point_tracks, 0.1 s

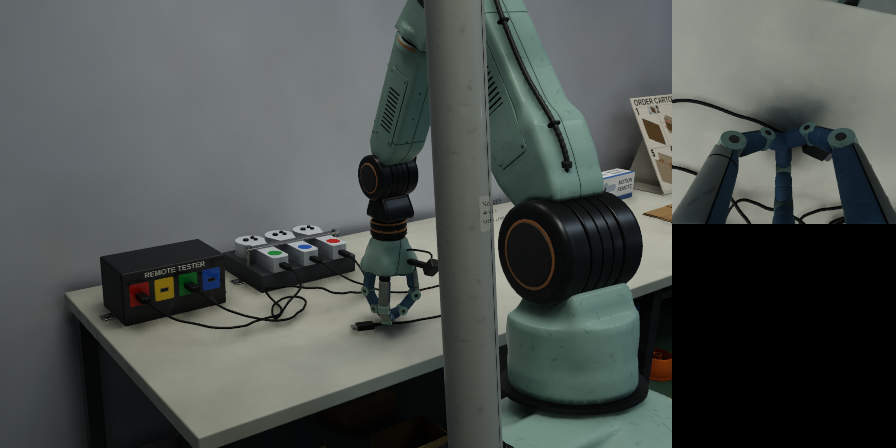R 91 161 1252, 3 95 30, -96 11 -24, 0, tips 0 -1 133, 8 4 134, -8 4 134. Base. Camera 525, 1 -96 -29
0: (388.0, 251.3, 1.216)
1: (394.4, 317.0, 1.254)
2: (383.2, 318.7, 1.249)
3: (0.000, -0.001, 0.133)
4: (0.008, 0.004, 0.134)
5: (-0.008, 0.004, 0.134)
base: (0.000, 0.000, 0.000)

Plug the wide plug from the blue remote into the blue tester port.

0: (388.1, 247.8, 1.214)
1: (404.3, 312.3, 1.257)
2: (373.4, 316.9, 1.244)
3: (0.000, 0.023, 0.108)
4: (-0.024, -0.014, 0.094)
5: (0.024, -0.013, 0.094)
